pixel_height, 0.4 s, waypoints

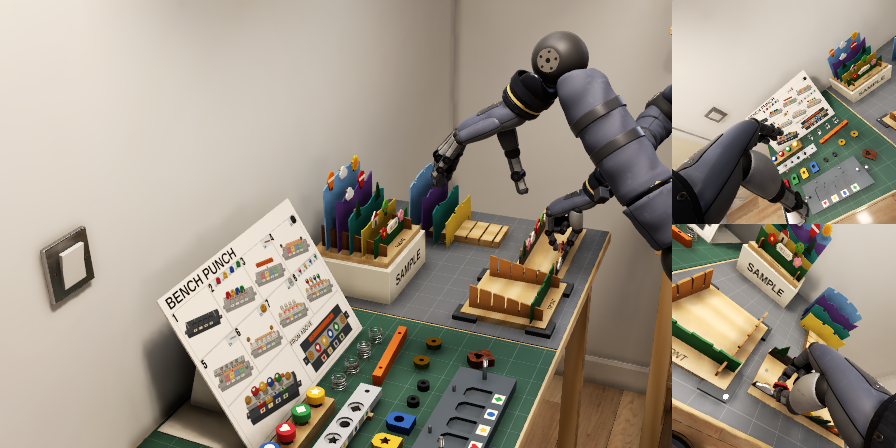R 451 862 1667, -1 100 0, -90 -1 44, 0, tips 15 37 124, 16 57 125, 7 44 69, -10 40 61, -21 39 55. L 195 497 1179, 0 100 0, 89 0 -45, 96, tips 15 12 123, 21 -106 124, 4 -106 125, -13 -107 122, -28 -104 102. Base. Camera 929, -2 43 90, 100 4 0

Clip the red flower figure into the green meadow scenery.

R550255090502502503500t501510496i502490496m500500496r500500496l500500497 L481181432500500500500
